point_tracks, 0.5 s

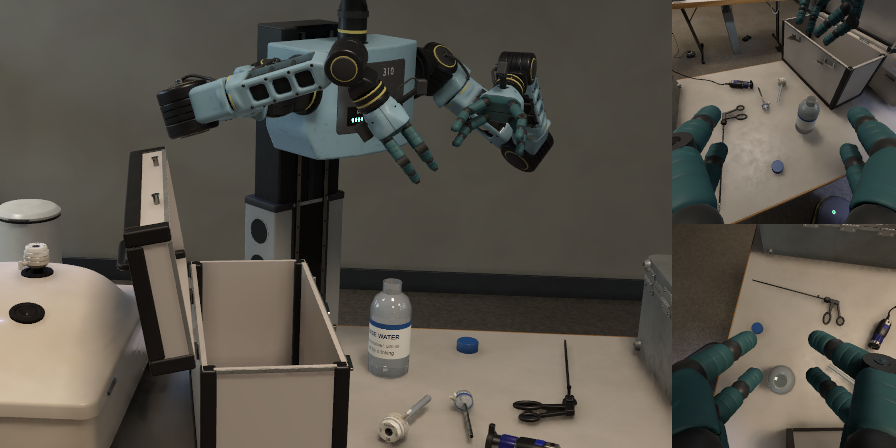R 142 -99 1914, 56 76 32, 15 29 -95, 41, tips 19 -30 130, 19 28 130, -19 28 130, -19 -28 130. L 287 -162 2109, -35 68 -64, -93 -16 33, 105, tips 19 61 132, 19 -60 132, -19 -60 132, -19 61 132. Camera 824, 4 -96 -28
0: (379.3, 109.4, 1.875)
1: (414.2, 160.7, 1.943)
2: (422.0, 169.5, 1.885)
3: (0.019, -0.030, 0.130)
4: (0.019, 0.028, 0.130)
5: (-0.019, 0.028, 0.130)
6: (-0.019, -0.028, 0.130)
10: (503.5, 97.9, 2.186)
11: (455.5, 132.4, 2.130)
12: (520.3, 141.2, 2.088)
13: (0.019, 0.061, 0.132)
14: (0.019, -0.060, 0.132)
15: (-0.019, -0.060, 0.132)
16: (-0.019, 0.061, 0.132)

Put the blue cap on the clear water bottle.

0: (415.2, 179.4, 1.952)
1: (437.1, 224.2, 2.039)
2: (457.2, 235.5, 1.974)
3: (0.019, -0.035, 0.130)
4: (0.019, 0.035, 0.131)
5: (-0.019, 0.035, 0.131)
6: (-0.019, -0.035, 0.131)
10: (501.1, 138.3, 2.151)
11: (454.5, 184.2, 2.112)
12: (520.5, 192.5, 2.071)
13: (0.019, 0.061, 0.131)
14: (0.019, -0.061, 0.132)
15: (-0.019, -0.061, 0.132)
